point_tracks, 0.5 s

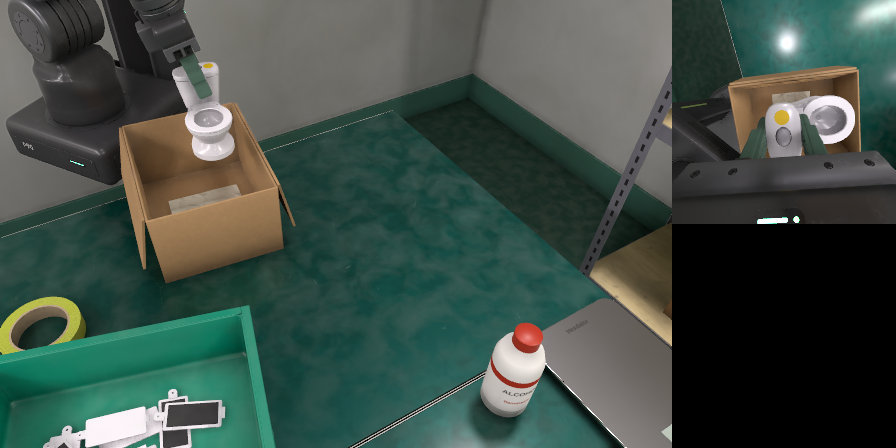R -206 -215 850, 23 64 73, 35 65 -67, 36. Camera 1434, 0 -72 -70
0: (162.6, 8.3, 0.762)
1: (195.5, 72.4, 0.869)
2: (202.5, 90.1, 0.831)

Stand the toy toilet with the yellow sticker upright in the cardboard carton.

0: (140.9, 5.8, 0.769)
1: (175.4, 70.3, 0.875)
2: (181.6, 86.0, 0.841)
